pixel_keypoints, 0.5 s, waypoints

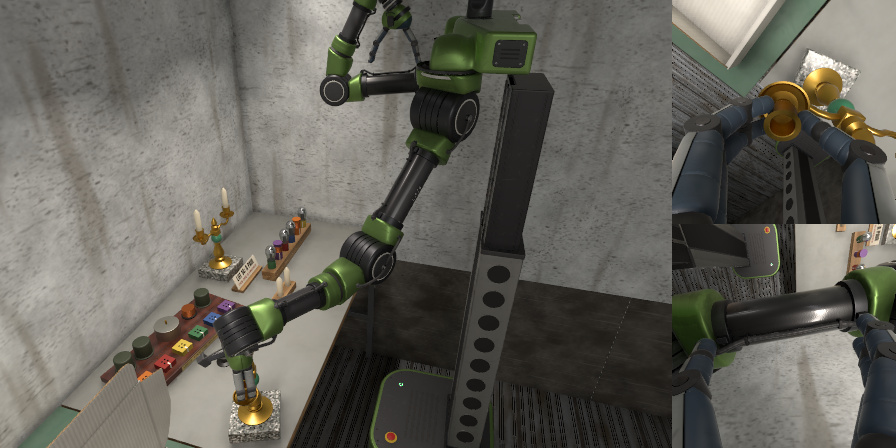R 185 -521 1409, 1 87 49, -96 -12 24, 126, tips 0 -75 146, 12 74 147, -12 74 147. L -207 366 1009, 1 88 48, -35 -45 82, 21, tips 0 20 144, 12 -18 146, -12 -18 146. Base. Camera 1854, -1 -87 -49

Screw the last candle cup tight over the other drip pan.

R559190500 L402680498400732494415746505t500502500i500498500m500498500 B500500500
